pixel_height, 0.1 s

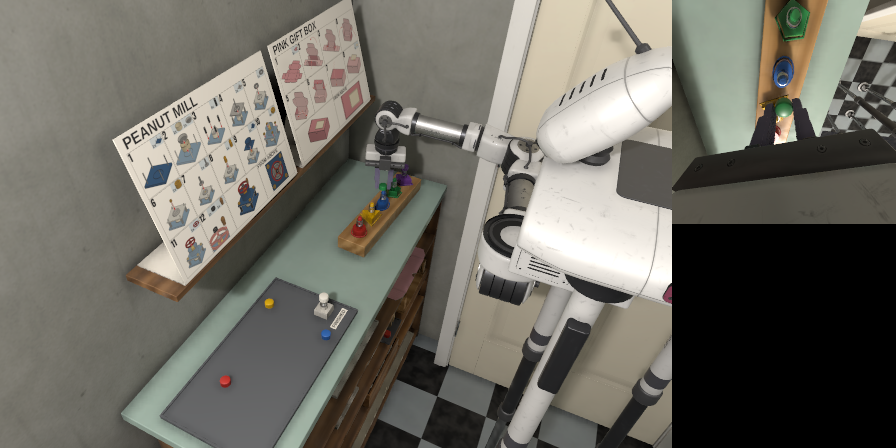R 148 870 1235, 0 100 0, 99 0 -12, 24. Base. Camera 1015, 1 64 77, 100 -1 0

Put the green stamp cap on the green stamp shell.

R389176139501500500476 B500500500
